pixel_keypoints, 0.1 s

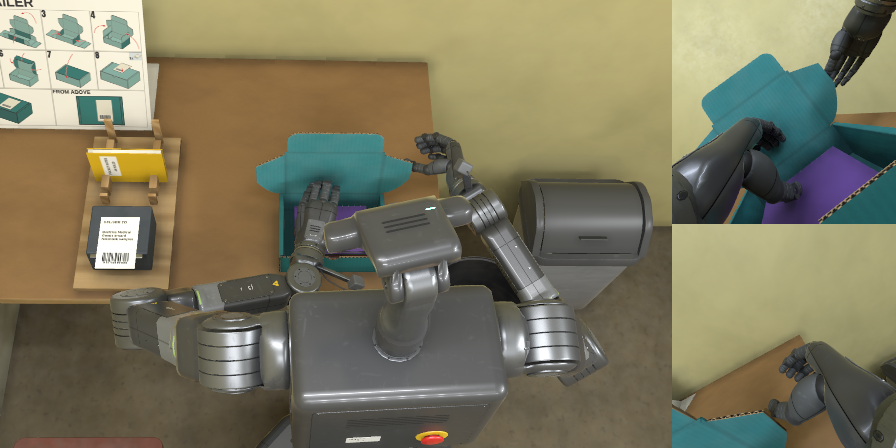R 162 -147 1776, -82 -19 54, 47 -75 46, 42, tips 15 18 125, 21 75 125, 4 75 125, -13 76 122, -28 78 109. L -13 -30 1781, 11 -26 96, -17 95 28, 67, tips 15 -9 125, 21 -91 125, 4 -91 125, -13 -91 122, -27 -93 108. Base. Camera 2420, 5 -49 -87

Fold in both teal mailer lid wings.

R629404500571406501582377499t500500500i500500500m500499500r500500500l500500500 L486501503488511503496445502t500509499i500500500m500500500r500499500l500500500 B500500500
